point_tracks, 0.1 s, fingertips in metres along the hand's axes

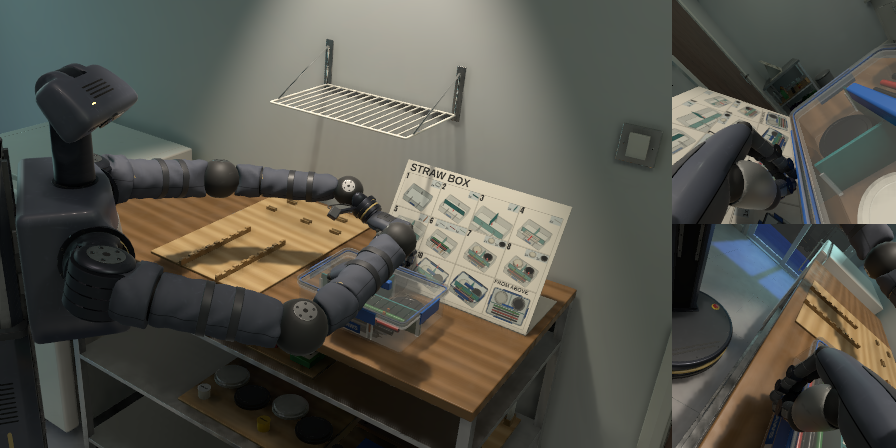R 14 183 1579, -6 90 43, -82 -29 49, 0, tips 15 44 124, 24 53 125, 7 53 125, -10 42 60, -22 41 55. L 155 99 1767, 27 94 20, -78 9 62, 0, tips 15 -42 124, 24 -50 125, 6 -50 125, -10 -41 61, -21 -40 55. Base. Camera 1705, 6 -90 -43
0: (345.5, 259.5, 1.528)
1: (345.5, 311.2, 1.575)
2: (337.7, 307.9, 1.584)
3 thumb: (0.015, 0.044, 0.124)
4 index: (0.024, 0.053, 0.125)
5 middle: (0.007, 0.053, 0.125)
6 ring: (-0.010, 0.042, 0.060)
7 little: (-0.022, 0.041, 0.055)
10: (387.8, 216.8, 1.743)
11: (397.3, 264.9, 1.773)
12: (404.3, 264.4, 1.760)
13 thumb: (0.015, -0.042, 0.124)
14 index: (0.024, -0.050, 0.125)
15 middle: (0.006, -0.050, 0.125)
16 ring: (-0.010, -0.041, 0.061)
17 little: (-0.021, -0.040, 0.055)
base: (0.000, 0.000, 0.000)

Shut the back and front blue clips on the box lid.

0: (346.4, 259.0, 1.530)
1: (346.3, 310.6, 1.576)
2: (338.5, 307.3, 1.586)
3 thumb: (0.015, 0.047, 0.123)
4 index: (0.023, 0.051, 0.125)
5 middle: (0.006, 0.051, 0.124)
7 little: (-0.021, 0.041, 0.055)
10: (394.0, 218.3, 1.734)
11: (397.4, 266.2, 1.773)
12: (404.6, 266.8, 1.761)
13 thumb: (0.016, -0.045, 0.123)
14 index: (0.023, -0.048, 0.125)
15 middle: (0.006, -0.048, 0.125)
16 ring: (-0.010, -0.041, 0.060)
